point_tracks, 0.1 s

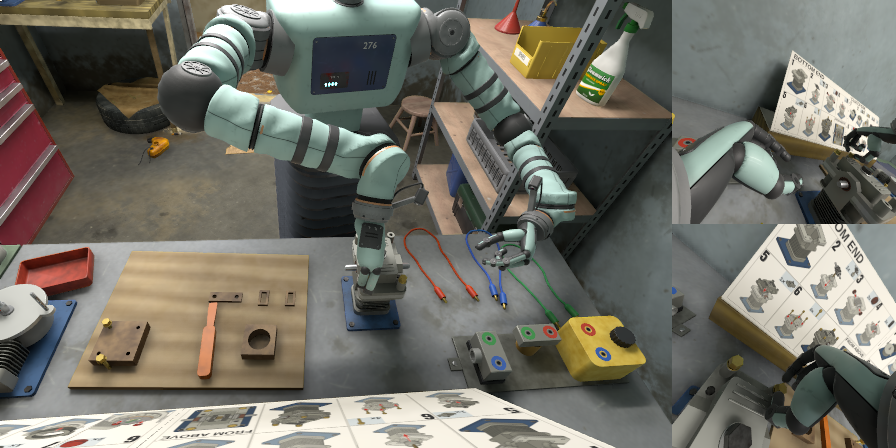R 54 98 630, -6 69 72, -17 71 -69, 8, tips 15 25 90, 15 54 92, 6 37 60. L 283 57 694, -98 20 8, -9 -72 69, 12, tips 13 -22 104, 13 -56 105, 5 -37 62. Base. Camera 678, 6 -69 -72
0: (376.5, 233.4, 0.543)
1: (367.4, 273.2, 0.640)
2: (365.7, 286.6, 0.621)
3: (0.015, 0.025, 0.090)
4: (0.015, 0.054, 0.092)
5: (0.006, 0.037, 0.060)
10: (549.2, 240.6, 0.683)
11: (481.2, 246.4, 0.704)
12: (487.3, 259.4, 0.683)
13: (0.013, -0.022, 0.104)
14: (0.013, -0.056, 0.105)
15: (0.005, -0.037, 0.062)
base: (0.000, 0.000, 0.000)

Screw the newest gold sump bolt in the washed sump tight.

0: (376.1, 234.0, 0.543)
1: (362.9, 274.0, 0.639)
2: (369.0, 287.1, 0.621)
3: (0.015, 0.025, 0.091)
4: (0.014, 0.054, 0.092)
5: (0.005, 0.037, 0.062)
10: (548.6, 240.5, 0.683)
11: (480.6, 246.3, 0.704)
12: (486.7, 259.4, 0.682)
14: (0.012, -0.056, 0.105)
15: (0.005, -0.037, 0.063)
